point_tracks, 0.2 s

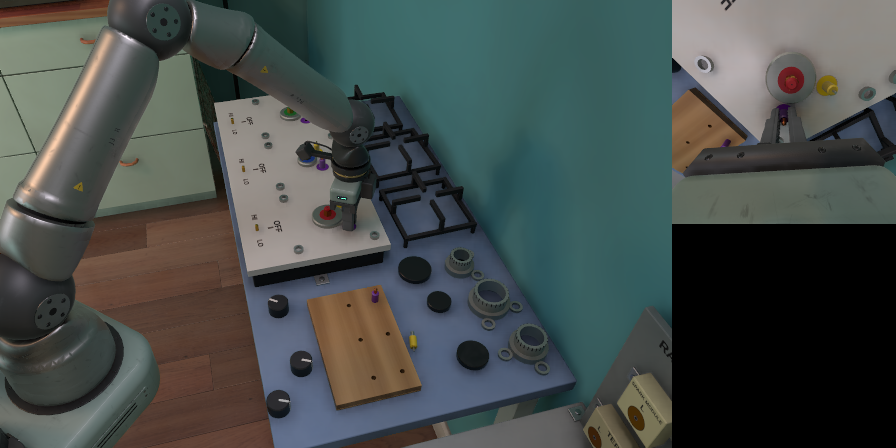R 26 -6 1131, 0 72 69, 27 -67 69, 11. Base. Camera 854, 0 -72 -69
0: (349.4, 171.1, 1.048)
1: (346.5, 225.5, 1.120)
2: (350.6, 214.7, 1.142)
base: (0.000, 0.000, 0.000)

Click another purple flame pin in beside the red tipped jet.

0: (349.5, 171.5, 1.049)
1: (345.7, 228.0, 1.117)
2: (351.6, 213.0, 1.147)
